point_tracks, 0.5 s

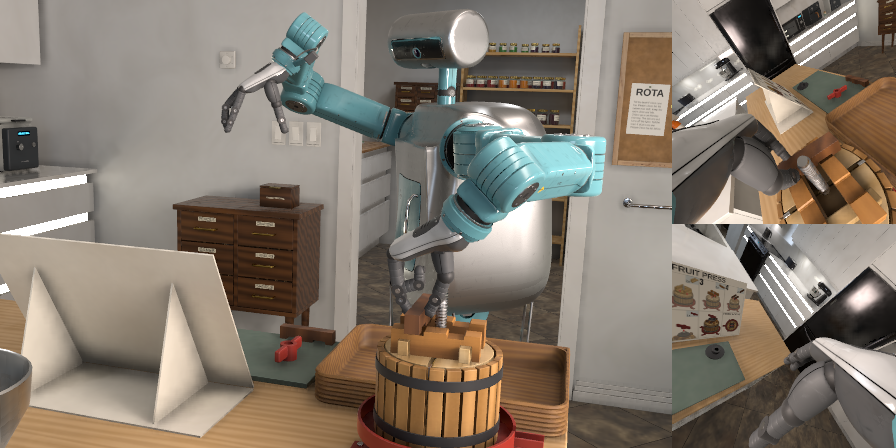R -167 -203 1580, -3 98 18, -99 -1 -14, 96, tips 15 -12 123, 21 106 124, 4 106 125. L 109 108 998, 3 93 37, 95 9 -30, 6, tips 15 -32 124, 15 -62 125, 6 -45 63. Base. Camera 506, 3 -98 -18
0: (255.8, 67.7, 1.559)
1: (282.8, 126.8, 1.589)
2: (227.1, 125.5, 1.572)
3: (0.015, -0.012, 0.123)
4: (0.021, 0.106, 0.124)
5: (0.004, 0.106, 0.125)
10: (418.8, 220.6, 0.954)
11: (427.3, 306.2, 0.994)
12: (407.9, 303.8, 1.002)
13: (0.015, -0.032, 0.124)
14: (0.015, -0.062, 0.125)
15: (0.006, -0.045, 0.063)
base: (0.000, 0.000, 0.000)

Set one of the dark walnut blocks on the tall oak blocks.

0: (256.1, 67.6, 1.560)
1: (282.9, 126.8, 1.589)
2: (227.2, 125.3, 1.572)
10: (418.8, 228.5, 0.956)
11: (425.1, 313.4, 0.997)
12: (410.3, 311.5, 1.003)
13: (0.016, -0.044, 0.120)
14: (0.018, -0.050, 0.121)
